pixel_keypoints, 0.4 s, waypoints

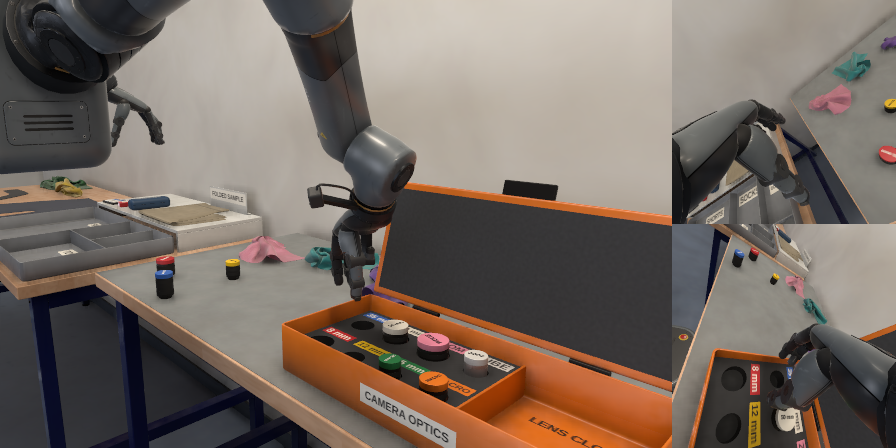R 22 91 828, 1 98 21, -22 -20 96, 53, tips 17 12 124, 27 82 125, 6 82 125, -13 41 67. L -503 -211 1352, 0 98 22, -74 15 -66, 96, tips 17 13 122, 29 -106 123, 6 -107 125, -18 -107 121. Camera 397, 0 -98 -21

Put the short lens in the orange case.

R468452644473560645465543638t500500500i500500500m500500500r500500500 L297301500
